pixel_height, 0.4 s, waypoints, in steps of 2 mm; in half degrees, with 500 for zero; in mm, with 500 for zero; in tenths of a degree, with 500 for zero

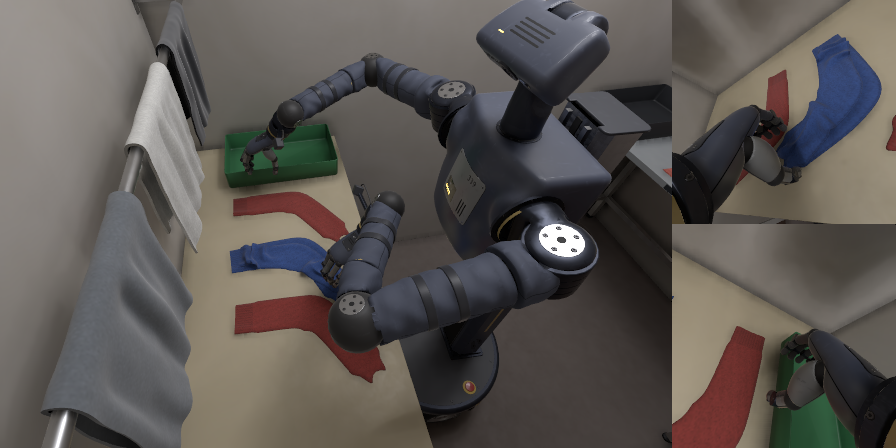R -230 732 841, 0 100 -1, -100 0 6, 63, tips 15 8 124, 21 86 125, 4 86 125, -12 86 122, -28 88 109. L 19 769 502, 0 100 0, 88 1 47, 63, tips 15 -8 124, 21 -85 125, 4 -86 125, -12 -86 121, -28 -91 108. Base. Camera 1636, 0 76 65, 100 0 0

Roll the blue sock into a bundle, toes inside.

R261169452500501500501t500499500i500500500m500500500r500500500l500500500 L340269433500532500491t500495500i500504500m500503500r500505500l500509501 B500500499
